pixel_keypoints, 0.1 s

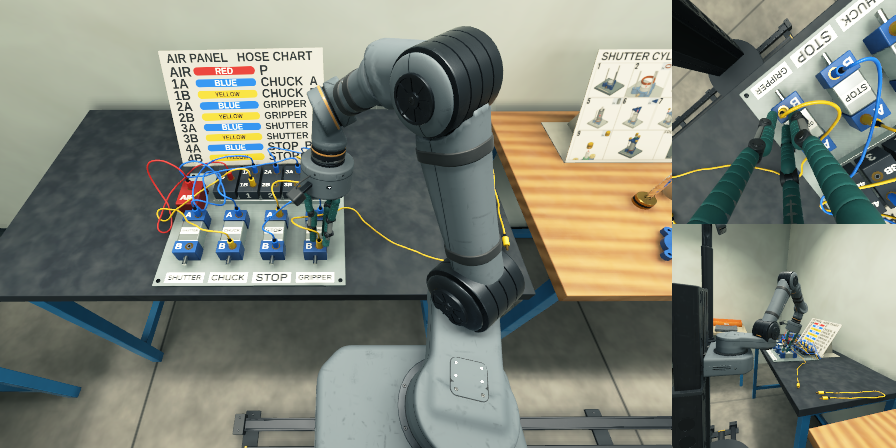R -33 27 733, -9 75 66, -99 0 -13, 22. Base. Head 0 55. Camera 690, 0 -57 -82

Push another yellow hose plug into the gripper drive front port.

R488452499496516500474516499 B500500500
